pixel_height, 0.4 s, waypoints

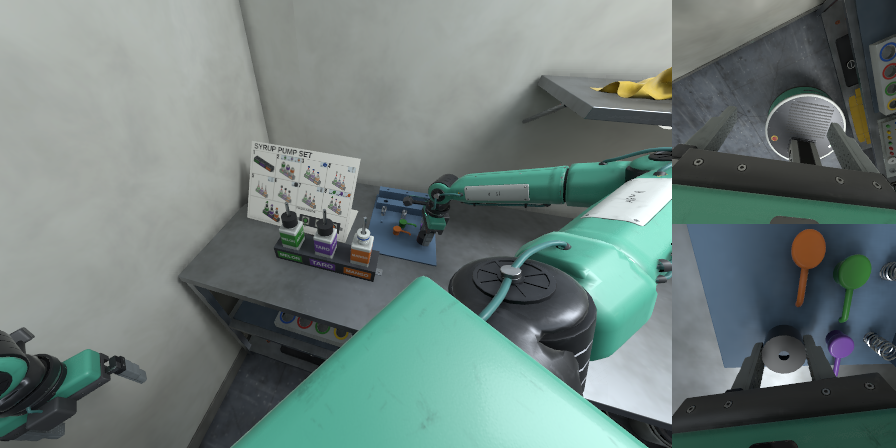R 316 590 537, 0 100 1, 12 -1 99, 46. L -424 511 65, 0 100 0, 77 0 64, 110. Base. Head -40 44. Camera 630, 0 70 72, 100 0 0

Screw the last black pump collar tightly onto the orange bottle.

R415225118500449500492 L099401119500500500500 B501500500
